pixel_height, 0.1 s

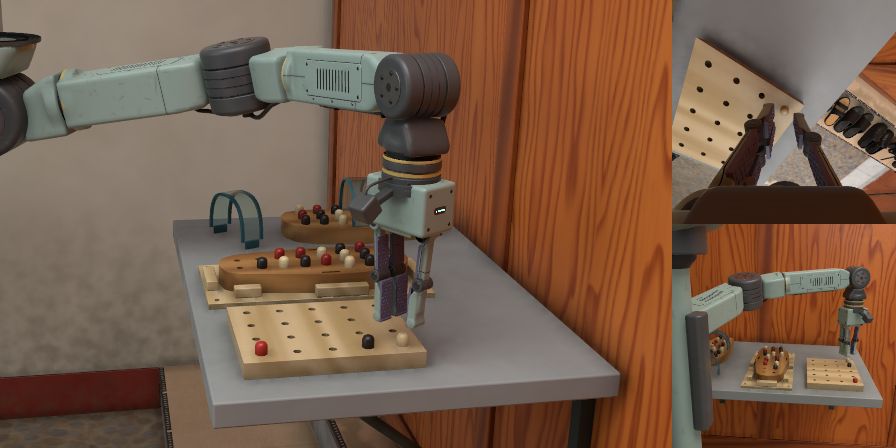R 86 399 1017, -1 100 0, 70 1 -71, 24. Camera 465, 1 29 96, 100 -3 0

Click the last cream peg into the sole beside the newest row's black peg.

R404309062500500499500
